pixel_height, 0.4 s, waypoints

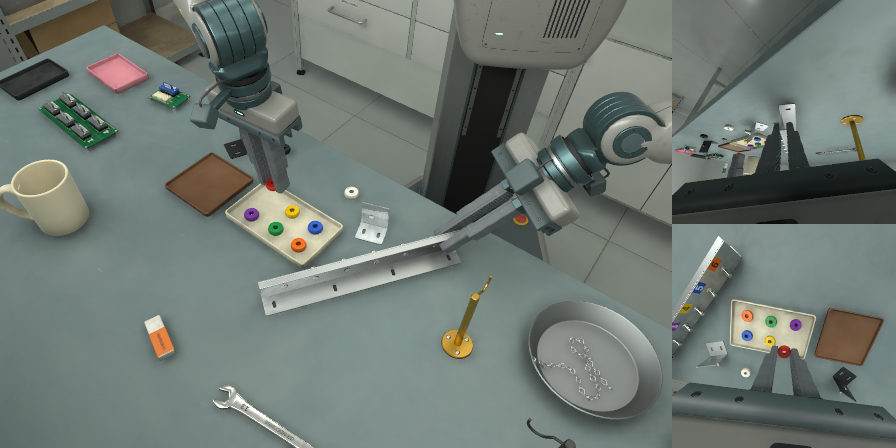R -99 555 567, 10 99 5, -80 5 60, 23. L 162 568 457, -70 71 -9, 30 18 -94, 11. Camera 617, 0 76 65, 100 0 0

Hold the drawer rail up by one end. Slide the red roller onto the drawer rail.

R316182102474479493477 L450239064538497507489
